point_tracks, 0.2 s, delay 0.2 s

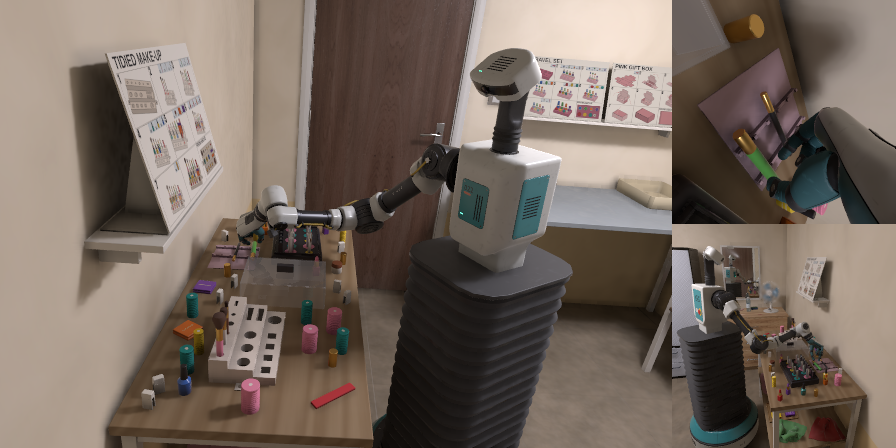R -277 58 1586, 6 52 85, -98 17 -4, 11, tips 15 28 125, 15 66 125, 6 43 74, -10 40 66, -21 39 59. Base. Camera 751, 8 -92 -39
0: (244.8, 221.5, 1.484)
1: (257.2, 239.5, 1.587)
2: (248.0, 241.1, 1.586)
3: (0.015, 0.028, 0.125)
4: (0.015, 0.066, 0.125)
5: (0.006, 0.043, 0.074)
6: (-0.010, 0.040, 0.066)
7: (-0.021, 0.039, 0.059)
base: (0.000, 0.000, 0.000)

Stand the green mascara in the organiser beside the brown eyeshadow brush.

0: (244.8, 222.1, 1.485)
1: (257.0, 239.6, 1.589)
2: (247.9, 241.1, 1.588)
4: (0.015, 0.066, 0.126)
6: (-0.010, 0.041, 0.065)
